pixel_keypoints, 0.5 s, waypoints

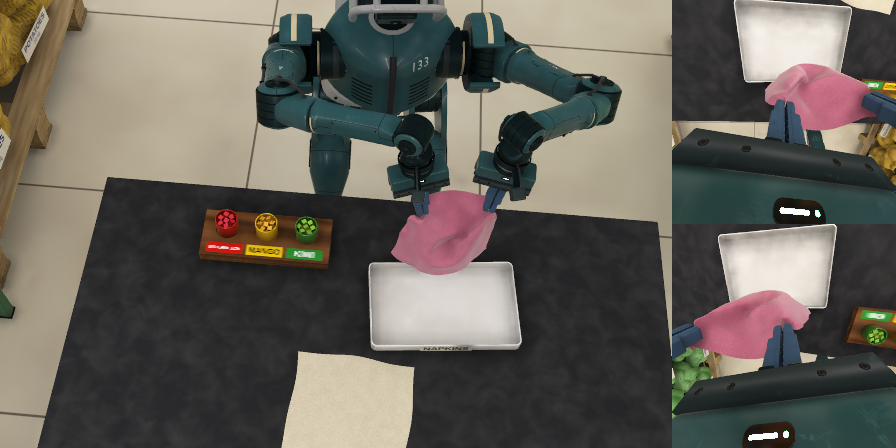R 171 -32 1806, 14 63 77, -97 24 -2, 2. L 308 -38 1805, -16 62 77, -97 -25 0, 2. Base. Camera 1812, 1 -50 -87

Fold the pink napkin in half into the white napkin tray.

R578469534585528530578530530 L665470532644527528651530528 B500500500
